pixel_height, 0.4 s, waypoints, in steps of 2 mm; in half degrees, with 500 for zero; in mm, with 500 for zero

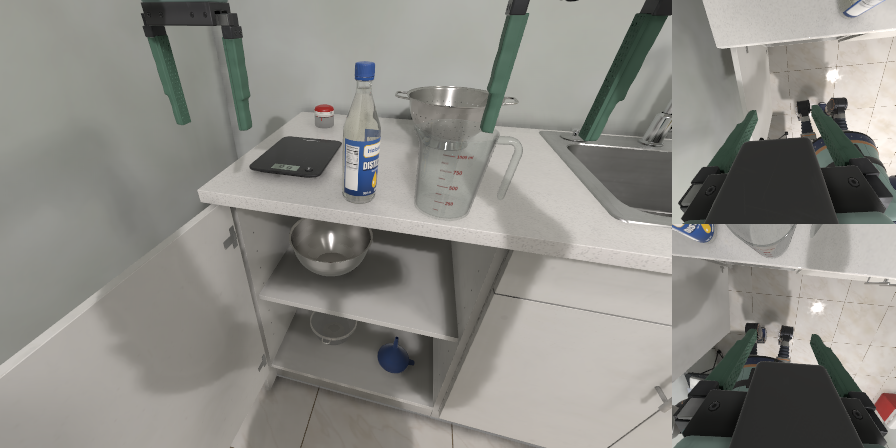R 200 88 298, 0 100 0, 97 0 -26, 80. L -159 109 394, 0 100 0, 97 0 -26, 80. Camera 1209, 0 58 82, 100 0 0

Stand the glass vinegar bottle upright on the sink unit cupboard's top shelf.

R525158541500500500500 L218144531500500500500
